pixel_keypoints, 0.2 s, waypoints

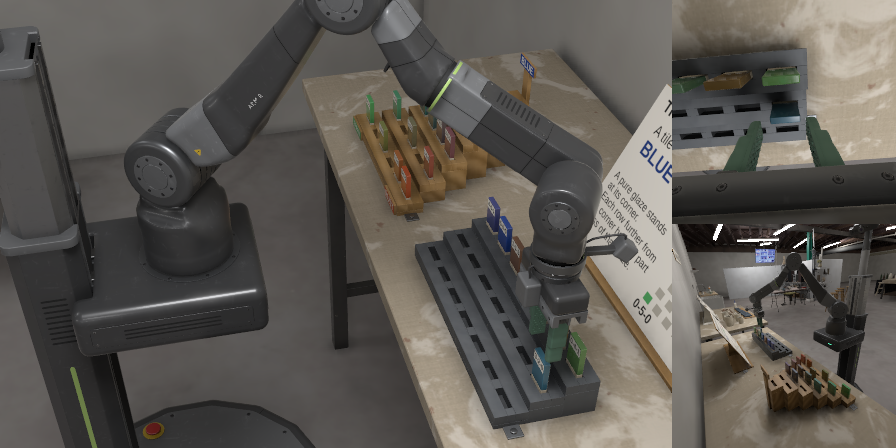R 281 154 1220, 3 80 59, 21 58 -79, 45. Base. Camera 1802, -3 -80 -59

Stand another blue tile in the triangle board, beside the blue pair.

R716580508 B500500500
